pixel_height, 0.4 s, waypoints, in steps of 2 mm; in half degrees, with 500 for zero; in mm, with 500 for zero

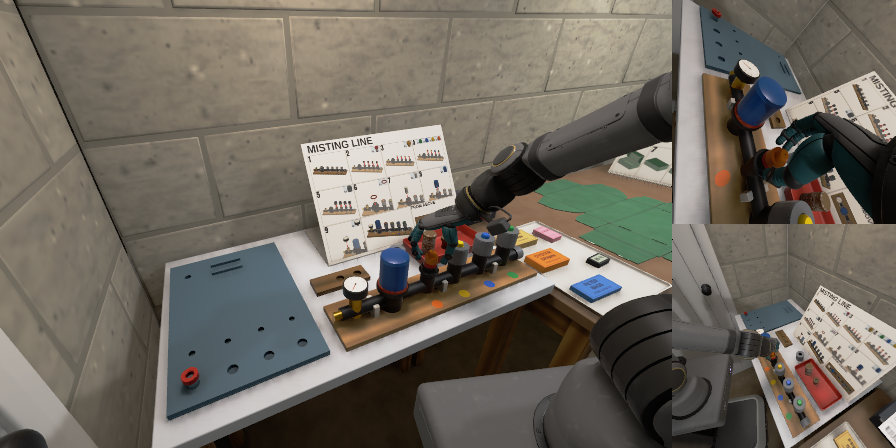R 176 356 487, 0 100 0, -88 0 48, 34, tips 13 16 105, 20 62 105, 6 63 105. Camera 1283, -1 50 87, 100 3 0

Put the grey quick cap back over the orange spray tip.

R431246473500500500504t500498500i500502500m500502500
